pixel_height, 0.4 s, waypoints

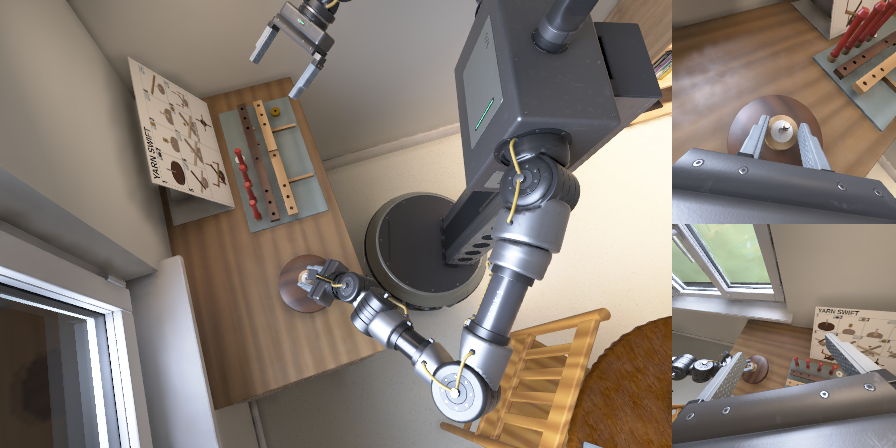R -106 624 567, -60 57 -56, -69 0 73, 110. L -55 1057 264, -61 73 32, 47 0 88, 41. Base. Camera 1142, 2 93 37, 100 -2 0

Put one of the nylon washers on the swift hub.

R274074519499500500500 L312275118500501500501 B500500500
